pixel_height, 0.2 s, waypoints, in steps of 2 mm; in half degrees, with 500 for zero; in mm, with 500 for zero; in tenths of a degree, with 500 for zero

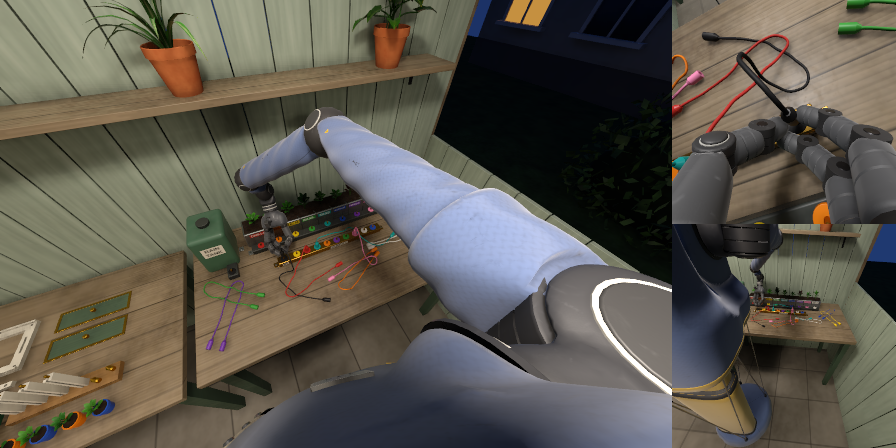R -231 816 568, 24 81 -54, -96 27 -2, 0, tips 0 -7 176, 15 21 178, -15 3 176. Base. Camera 1735, 0 75 66, 100 0 0

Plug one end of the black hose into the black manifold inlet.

R283249456500502499500t500513493i500482493m500492496 B500500500
